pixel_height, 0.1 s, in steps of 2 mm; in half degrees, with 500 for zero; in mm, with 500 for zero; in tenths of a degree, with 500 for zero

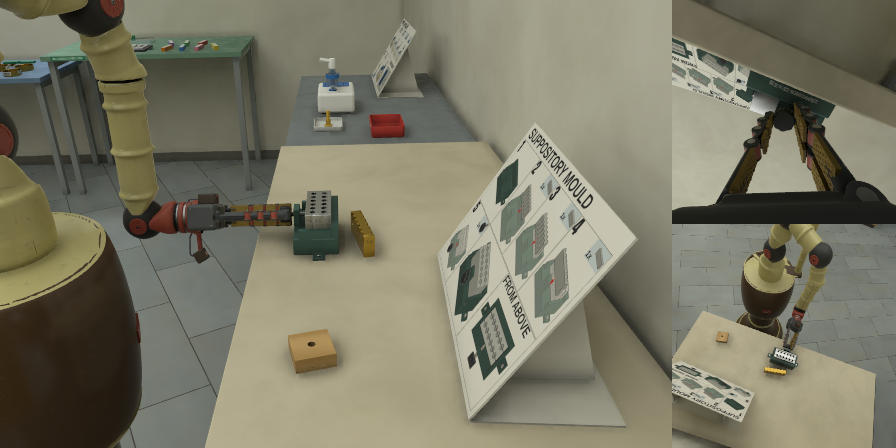R -124 490 1032, 100 0 0, 0 41 91, 31. Base. Camera 1426, -1 45 90, 100 2 0

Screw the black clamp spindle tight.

R280214467500500500516 B500500500
